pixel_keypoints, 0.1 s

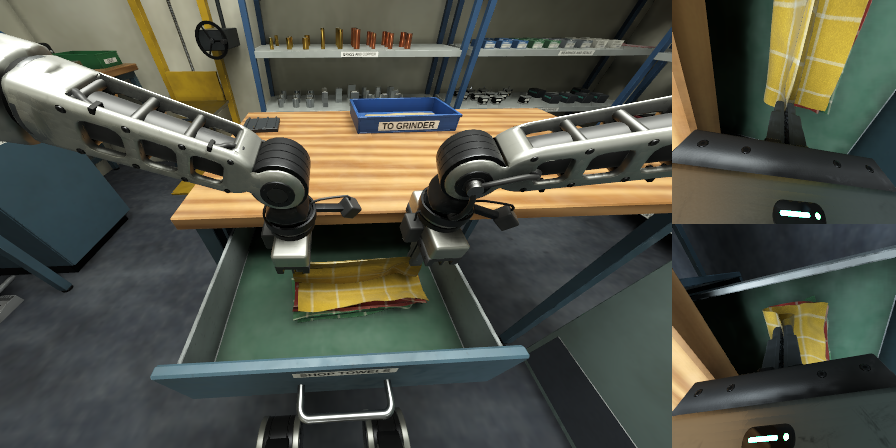R 148 62 418, -1 62 79, 7 79 -61, 3. L -63 73 413, -1 62 79, 2 79 -61, 3. Base. Head -3 43. Camera 1116, 0 -73 -68

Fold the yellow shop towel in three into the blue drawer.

R603505483577552493579568494 L455517482465576497466563487 B500500500 E501500
